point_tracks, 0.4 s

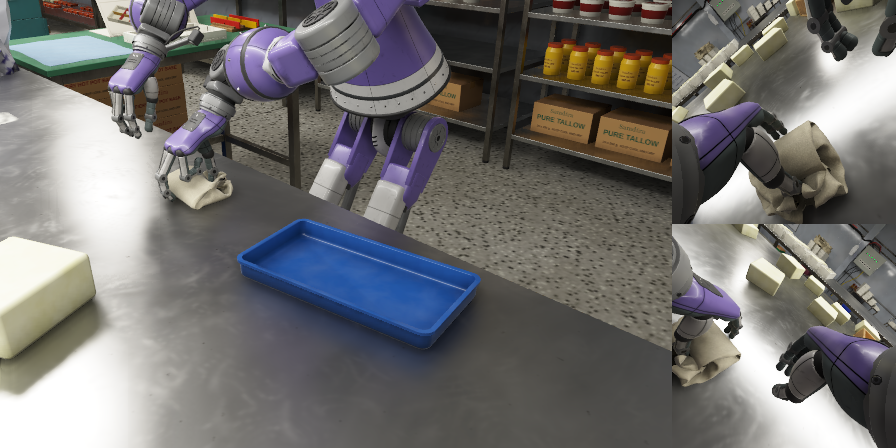R -371 -183 1170, -1 89 45, -49 39 -78, 21, tips 15 29 125, 24 65 126, 6 65 125, -10 40 66. L -264 -70 1117, 0 89 45, 73 -31 61, 75, tips 15 -1 125, 24 -92 126, 6 -91 125, -10 -40 66. Base. Camera 466, 0 -89 -46
0: (131.7, 63.0, 1.116)
1: (148.0, 123.8, 1.186)
2: (132.2, 129.5, 1.154)
3: (0.015, 0.029, 0.125)
4: (0.024, 0.065, 0.126)
5: (0.006, 0.065, 0.125)
6: (-0.010, 0.040, 0.066)
10: (182.3, 120.7, 1.063)
11: (212.1, 177.6, 1.146)
12: (166.2, 191.9, 1.088)
13: (0.015, -0.001, 0.125)
14: (0.024, -0.092, 0.126)
15: (0.006, -0.091, 0.125)
16: (-0.010, -0.040, 0.066)
base: (0.000, 0.000, 0.000)

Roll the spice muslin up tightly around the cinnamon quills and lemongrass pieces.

0: (131.7, 62.9, 1.115)
1: (148.1, 123.8, 1.186)
2: (132.2, 129.5, 1.153)
5: (0.006, 0.064, 0.126)
10: (182.3, 120.9, 1.063)
11: (204.3, 180.2, 1.136)
12: (174.6, 189.4, 1.099)
13: (0.015, -0.018, 0.125)
14: (0.024, -0.073, 0.126)
15: (0.006, -0.072, 0.125)
